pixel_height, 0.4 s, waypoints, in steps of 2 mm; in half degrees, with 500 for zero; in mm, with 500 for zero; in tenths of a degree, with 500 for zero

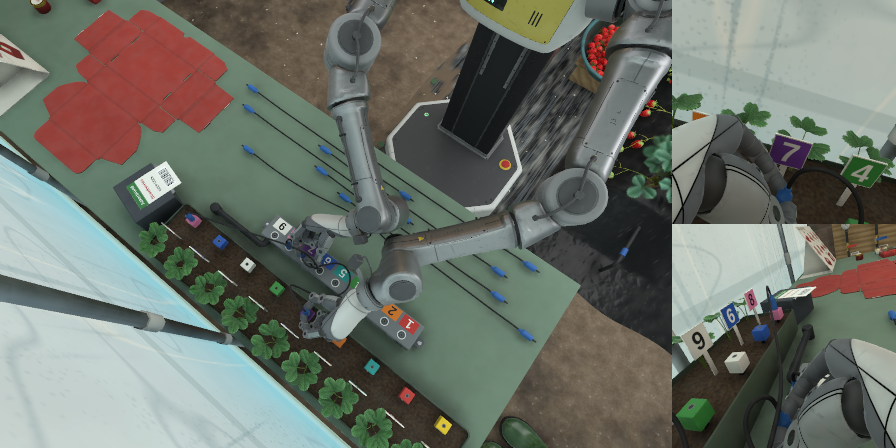R -107 940 240, -48 65 -59, -78 0 62, 0, tips 18 41 122, 19 64 123, 7 49 67, -11 47 60. L -96 900 114, -72 64 26, 32 -3 95, 0, tips 18 -41 122, 19 -65 123, 7 -49 67, -11 -47 60. Base. Camera 1817, -3 95 32, 100 3 0

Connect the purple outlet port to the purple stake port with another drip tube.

R302258434500500501500t505536478i507467476m500500499r500500500 L304310458t501483492i503516492m500500499r500500499
